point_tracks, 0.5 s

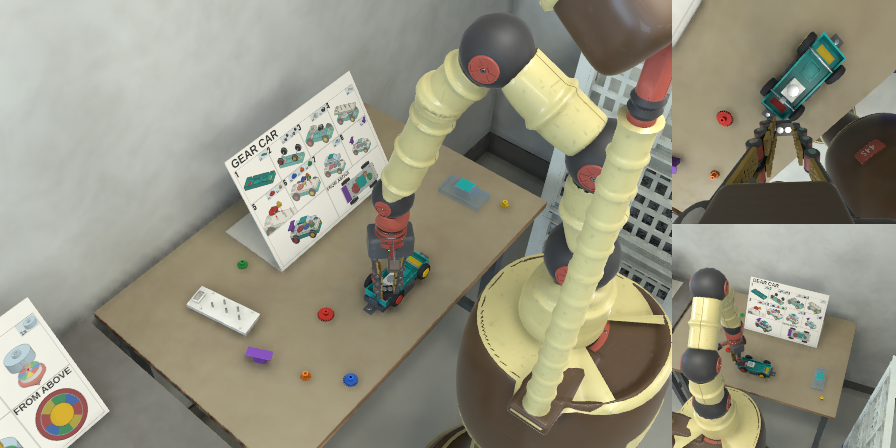R 111 133 1680, 1 67 74, 100 -7 5, 25. Base. Camera 1446, -1 -66 -75
0: (388.6, 248.6, 1.590)
1: (376.0, 285.1, 1.679)
2: (396.6, 283.6, 1.681)
base: (0.000, 0.000, 0.000)

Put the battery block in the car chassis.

0: (398.2, 231.6, 1.624)
1: (388.9, 270.3, 1.708)
2: (402.3, 264.7, 1.718)
